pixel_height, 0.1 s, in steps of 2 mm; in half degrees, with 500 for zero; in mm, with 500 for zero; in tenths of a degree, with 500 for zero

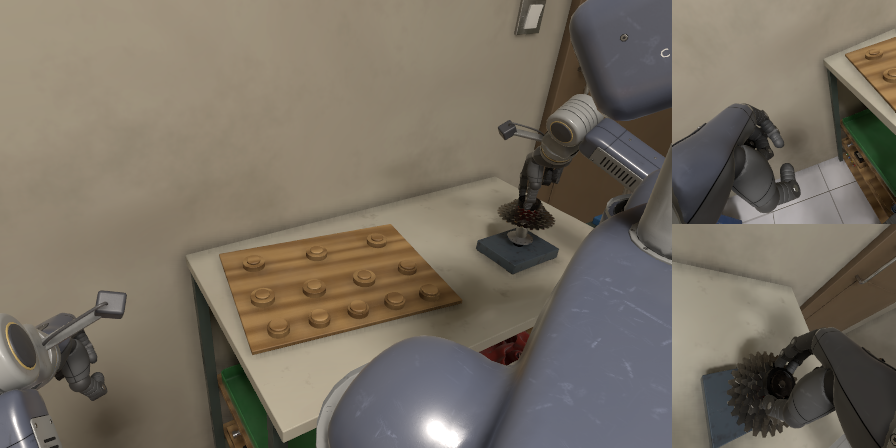R 422 464 923, 0 100 0, 22 0 98, 37, tips 20 20 124, 24 71 125, 6 74 125, -10 43 56, -22 41 51. L -286 492 446, 21 94 26, 54 11 -84, 11, tips 17 -28 107, 18 -65 108, 6 -44 74, -10 -40 66, -21 -39 60. Base. Camera 1405, 2 51 86, 100 -4 0

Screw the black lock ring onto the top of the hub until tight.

R529197470499503499485t503537487i497482495m500481493r500500500l501500500 L096372456500500500501t500500500i500500500m500500500r500500500l500500500 B500500500
